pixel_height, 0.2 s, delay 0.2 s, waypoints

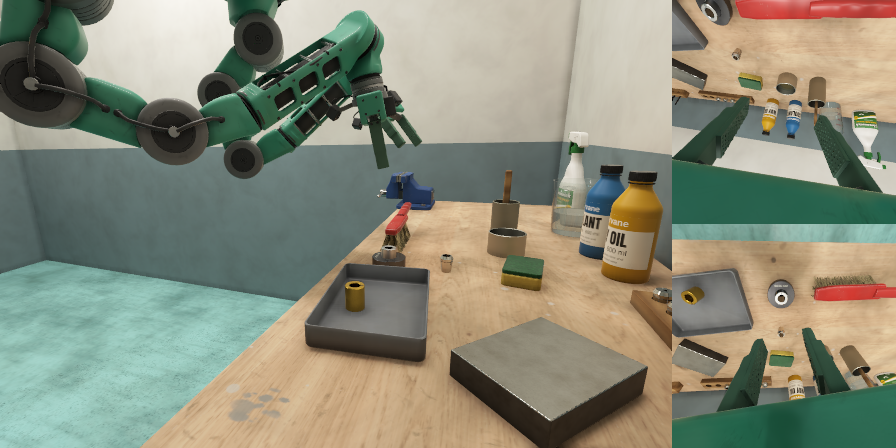R 95 64 731, 20 98 -3, 11 0 99, 46. L 183 21 915, 51 77 -38, 59 0 81, 88. Base. Camera 278, -1 24 97, 100 3 0

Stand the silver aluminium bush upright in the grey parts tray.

R382189165501501500500 L407160209 B500500500
